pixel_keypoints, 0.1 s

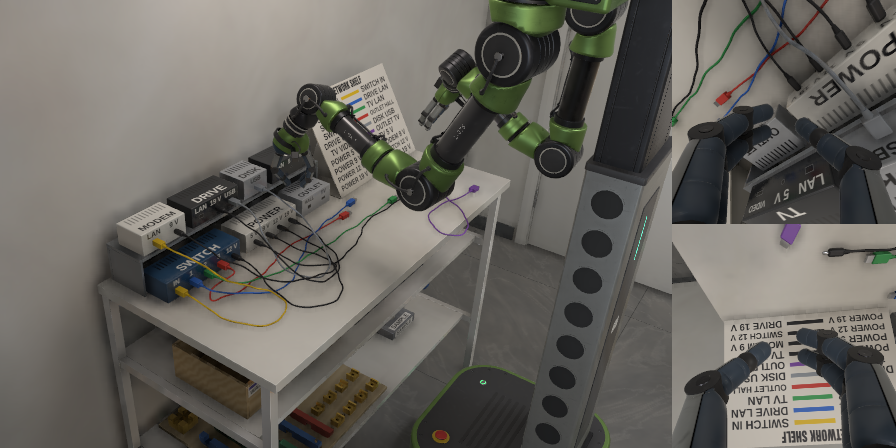R 272 -298 2056, -39 62 68, -58 41 -71, 25, tips 0 -21 146, 12 20 146, -12 21 147. L -105 -112 1818, 5 80 60, -100 9 -3, 22, tips 0 20 146, 12 -19 147, -12 -19 147. Base. Camera 1764, 3 -86 -51

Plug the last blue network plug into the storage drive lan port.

R612299500597341502587350499t500500500i500500500m500500500 L479377534473434535491436530t500499500i500501500m500500500 B500500500
